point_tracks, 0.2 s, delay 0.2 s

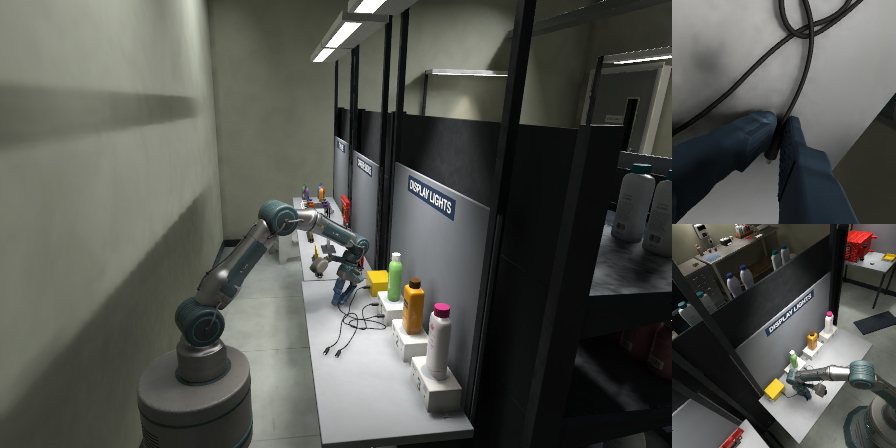R -1 311 1602, -33 94 12, -83 -23 -50, 10. Base. Camera 776, 2 -96 -29
0: (344.9, 273.4, 1.588)
1: (337.9, 301.6, 1.610)
2: (331.7, 300.6, 1.595)
base: (0.000, 0.000, 0.000)

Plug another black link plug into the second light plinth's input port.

0: (351.5, 271.4, 1.512)
1: (343.7, 299.9, 1.543)
2: (338.9, 298.7, 1.539)
